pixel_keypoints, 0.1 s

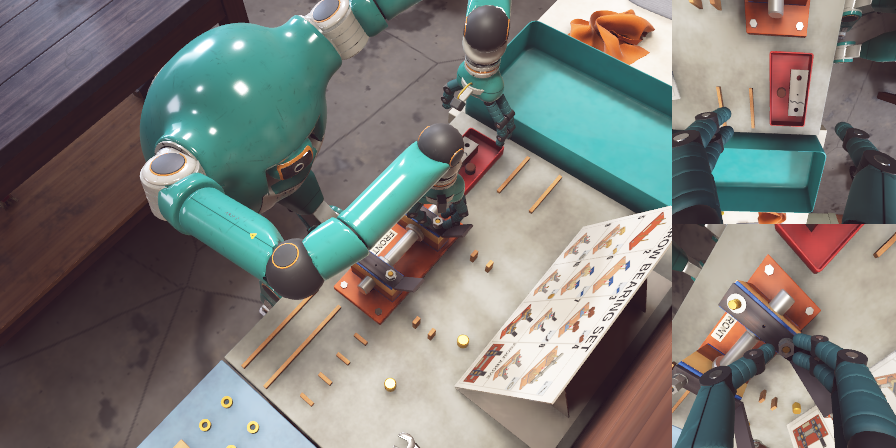R 190 -9 1260, 10 49 87, 99 -11 -6, 19, tips 0 -19 146, 12 18 147, -12 17 146. L 266 -200 1278, 10 49 87, -74 -55 40, 115, tips 0 66 145, 12 -65 146, -12 -65 147. Base. Camera 1209, -11 -49 -86

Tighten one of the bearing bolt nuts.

R601440500591493500608489500t500500499i500500500m500500500 L643279500608317501668370499t500500500i500500500m500500500 B500500500
